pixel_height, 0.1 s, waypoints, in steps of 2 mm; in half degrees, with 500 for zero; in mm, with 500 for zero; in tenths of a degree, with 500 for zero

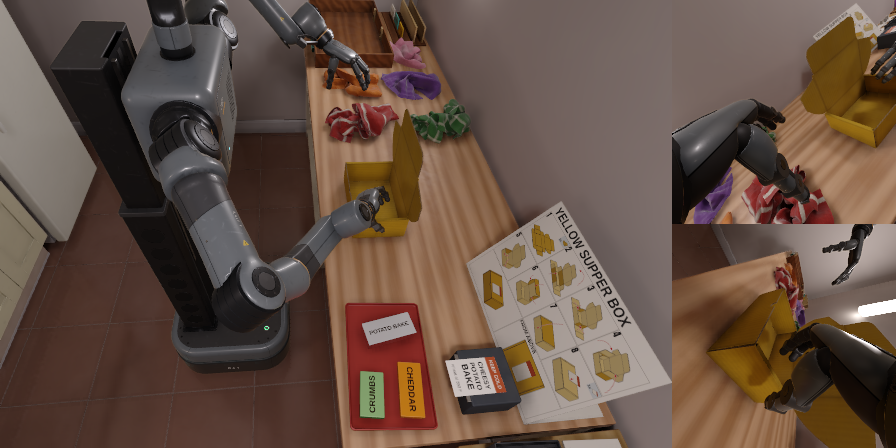R 169 829 701, 58 79 17, -8 -16 98, 67, tips 16 5 124, 27 88 125, 6 88 125, -16 89 121. L 76 686 1116, 18 97 -19, -94 22 25, 96, tips 17 12 122, 29 -106 123, 6 -107 125, -18 -107 121. Base. Camera 1743, 5 78 62, 100 -6 0

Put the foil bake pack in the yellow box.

R378212464503504500503t500498500i500501500m500501500r500501500 L346084528500500500500t500500500i500500501m500501500r500500500 B501500500
